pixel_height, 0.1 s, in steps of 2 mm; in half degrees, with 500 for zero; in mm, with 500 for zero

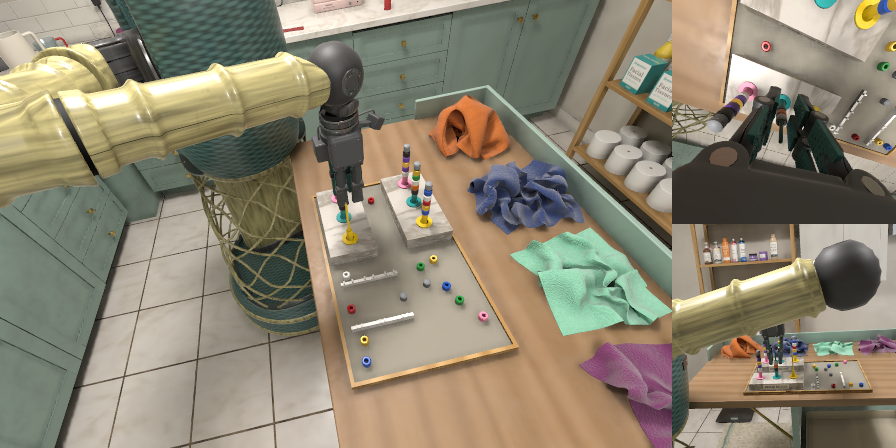R -27 452 484, 0 100 0, 26 0 -97, 21. Camera 1383, -8 75 66, 99 11 0

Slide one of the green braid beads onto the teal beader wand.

R346183474500500500500
